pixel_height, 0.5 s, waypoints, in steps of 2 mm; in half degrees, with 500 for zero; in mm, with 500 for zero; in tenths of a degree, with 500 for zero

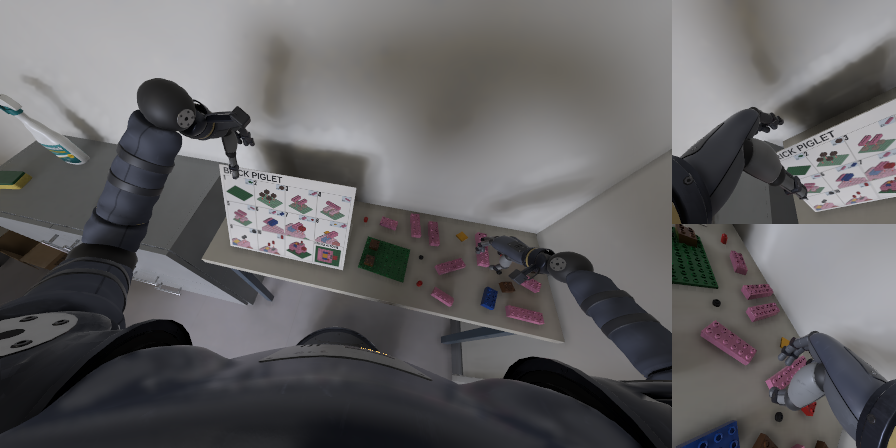R 490 679 283, 3 100 4, -31 -3 95, 44, tips 15 18 124, 24 76 126, 7 76 125, -10 40 66, -21 39 60. L -237 397 441, 0 100 0, -9 0 -100, 96, tips 15 12 123, 21 -106 124, 4 -106 125, -13 -107 122, -28 -104 102. Base. Camera 1507, 0 85 52, 100 0 0

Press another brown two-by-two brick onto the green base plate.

R528260410498538503500t500500500i500500500m500500500r500500500l500500500 L242156555 B500500500
